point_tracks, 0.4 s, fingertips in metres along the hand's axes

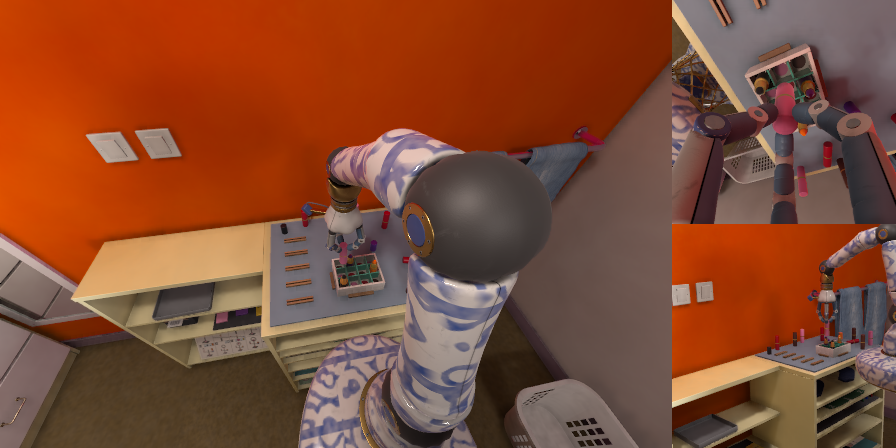R 18 57 669, 0 68 74, 68 -54 50, 17, tips 0 -15 146, 14 9 146, -16 10 146. Base. Camera 1551, 0 -68 -73
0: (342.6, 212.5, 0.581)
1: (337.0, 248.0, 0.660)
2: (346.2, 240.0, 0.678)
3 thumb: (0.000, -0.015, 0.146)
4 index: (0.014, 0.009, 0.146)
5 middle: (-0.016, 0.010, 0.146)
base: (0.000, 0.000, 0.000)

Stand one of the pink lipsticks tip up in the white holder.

0: (342.0, 215.3, 0.583)
1: (338.3, 249.1, 0.664)
2: (343.9, 244.2, 0.676)
3 thumb: (0.000, -0.007, 0.142)
4 index: (0.004, 0.001, 0.141)
5 middle: (-0.006, 0.004, 0.141)
